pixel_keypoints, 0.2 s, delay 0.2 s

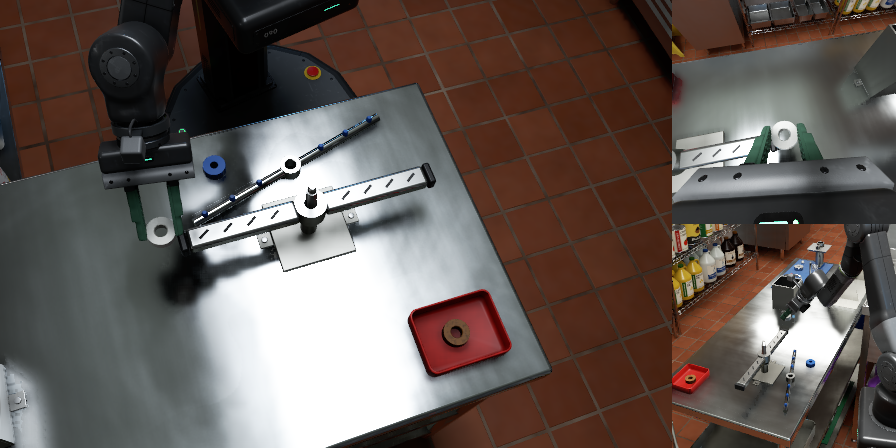R -234 4 906, 4 88 47, -97 15 -19, 36. Camera 985, 8 -42 -90

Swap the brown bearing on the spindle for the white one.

R389337492403469487367463495
